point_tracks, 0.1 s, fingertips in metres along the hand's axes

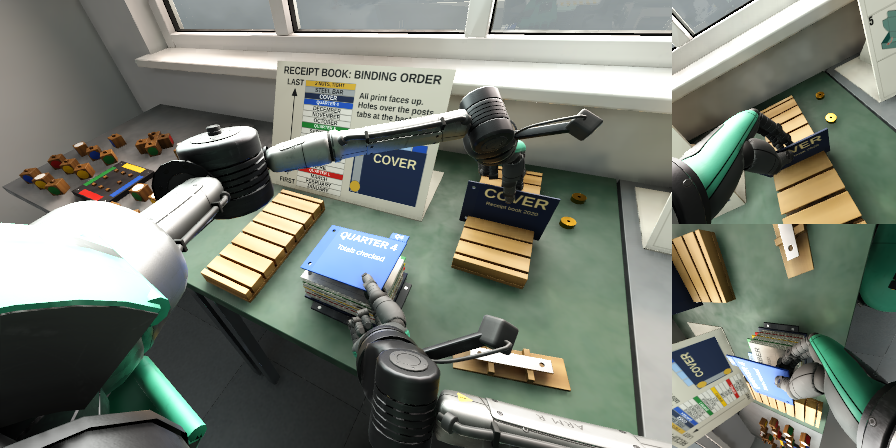R 51 90 461, -26 -60 76, 32 69 65, 0, tips 15 39 124, 24 53 124, 8 51 125, -10 43 56, -22 41 51. L 314 -54 557, 32 75 58, -47 66 -59, 0, tips 15 -41 124, 24 -53 125, 6 -54 125, -10 -42 56, -22 -42 51. Base. Head 38 36. Camera 1239, -12 -71 -70
0: (402.9, 358.7, 0.370)
1: (367.3, 279.8, 0.454)
2: (370.6, 287.2, 0.467)
3 thumb: (0.015, 0.039, 0.124)
4 index: (0.024, 0.053, 0.124)
5 middle: (0.008, 0.051, 0.125)
6 ring: (-0.010, 0.043, 0.056)
7 little: (-0.022, 0.041, 0.051)
10: (509.2, 132.3, 0.488)
11: (508.2, 196.6, 0.551)
12: (509.7, 189.9, 0.563)
13 thumb: (0.015, -0.041, 0.124)
14 index: (0.024, -0.053, 0.125)
15 middle: (0.006, -0.054, 0.125)
16 ring: (-0.010, -0.042, 0.056)
17 little: (-0.022, -0.042, 0.051)
base: (0.000, 0.000, 0.000)
head: (0.663, 0.623)

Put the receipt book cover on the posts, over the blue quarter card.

0: (403.2, 355.2, 0.363)
1: (367.0, 275.8, 0.447)
2: (370.4, 283.4, 0.461)
3 thumb: (0.013, 0.060, 0.116)
4 index: (0.021, 0.043, 0.121)
5 middle: (0.005, 0.041, 0.120)
6 ring: (-0.011, 0.043, 0.055)
7 little: (-0.021, 0.041, 0.051)
10: (509.3, 132.3, 0.487)
11: (508.3, 196.6, 0.551)
12: (509.8, 189.9, 0.563)
13 thumb: (0.018, -0.063, 0.114)
14 index: (0.021, -0.041, 0.120)
15 middle: (0.005, -0.045, 0.119)
